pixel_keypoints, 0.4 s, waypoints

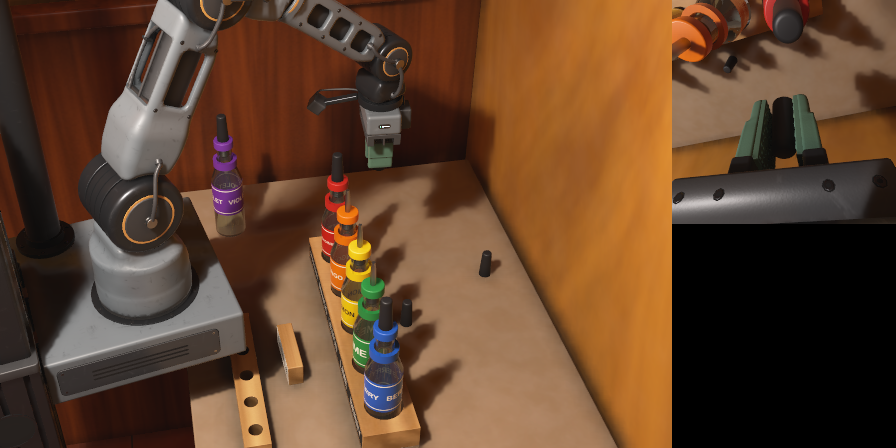R 70 -112 1595, 0 78 63, -11 -62 77, 19. Base. Camera 1178, 0 -78 -63

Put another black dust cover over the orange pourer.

R516302448518411452514393450 B500500500
